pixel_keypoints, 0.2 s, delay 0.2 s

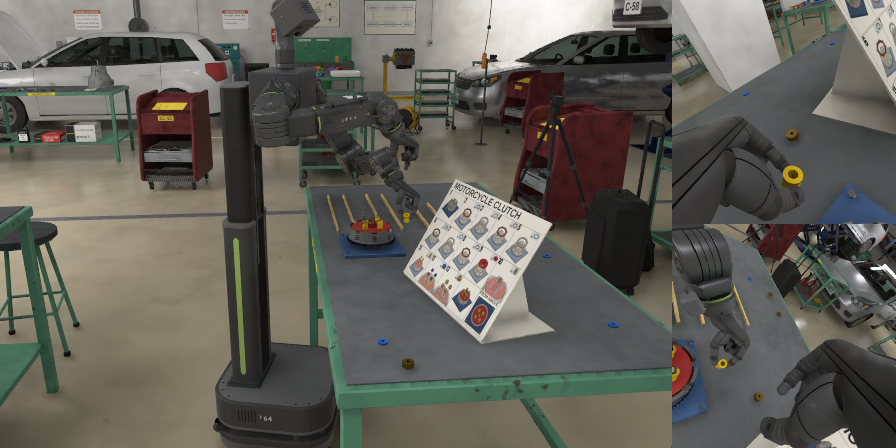R 185 -160 1670, 0 95 31, 75 -21 63, 15, tips 13 20 104, 13 58 105, 5 36 62, -8 34 55, -18 33 50. L 221 -25 1847, -10 99 -7, -97 -8 24, 5, tips 13 -26 104, 14 -51 105, 6 -38 53, -8 -34 48, -18 -34 43. Base. Camera 1504, 0 -95 -31

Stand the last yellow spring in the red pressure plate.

R565351501559416499569412502t500500500i500500500r500500500l500500500 L545409519541461500546461503t502488497i501510497m500500500r500499499l500499499 B500500500
